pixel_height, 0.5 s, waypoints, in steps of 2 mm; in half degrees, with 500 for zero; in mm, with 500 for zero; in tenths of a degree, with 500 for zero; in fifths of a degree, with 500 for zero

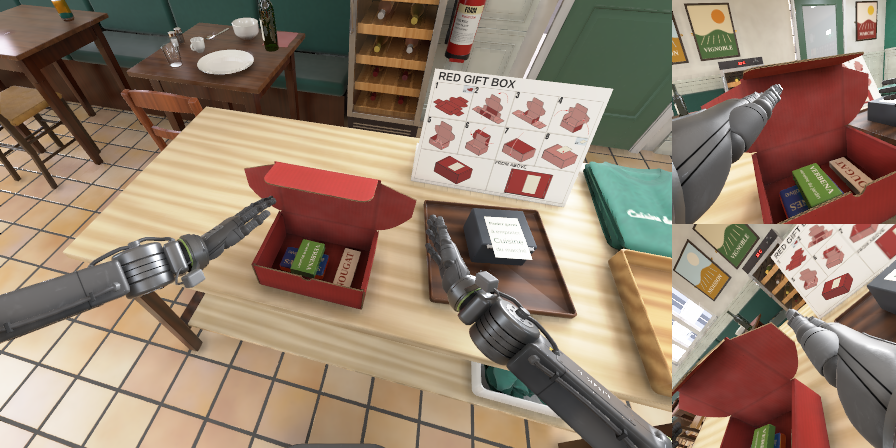R 133 462 336, -87 8 48, 49 16 86, 25, tips 47 87 63, 23 121 81, 4 129 86, -15 122 82, -33 101 74. L -134 484 349, 69 71 14, -25 41 -88, 25, tips 47 -87 62, 23 -120 81, 3 -128 86, -15 -122 81, -33 -103 71. Base. Head 0 50. Camera 1418, 0 77 64, 100 0 0

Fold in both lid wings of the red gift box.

R408242478500500500501t500500500i500501499m500499501r500499501l500501498 L237213477443488437499t501500500i499500501m500500500r501500501l500500500 B500500500
